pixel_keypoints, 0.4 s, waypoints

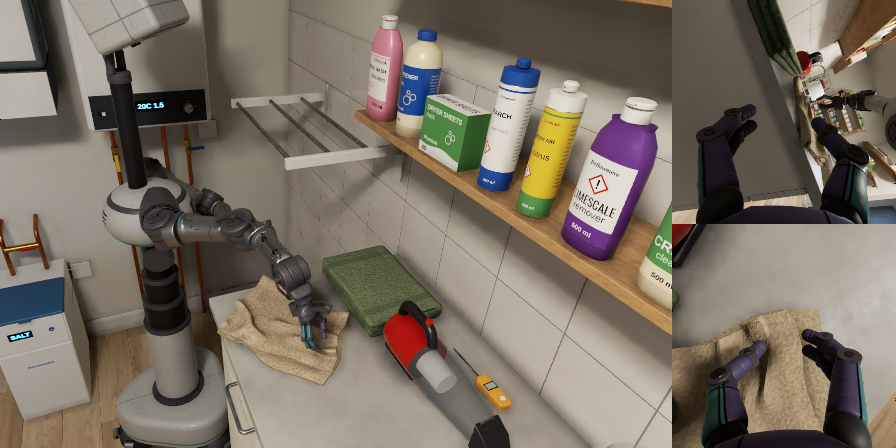R -37 260 1060, 33 91 26, -46 39 -80, 29, tips 0 -20 96, 8 20 97, -8 20 97. L -193 73 1452, 73 45 -51, -23 -54 -81, 45, tips 0 29 96, 8 -28 97, -8 -28 97. Camera 843, 6 -86 -51

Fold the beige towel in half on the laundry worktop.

R463636507490695500481713505t500501500i500499500m500499500 L412507500432525497440543502t500500500i500500500m500500500
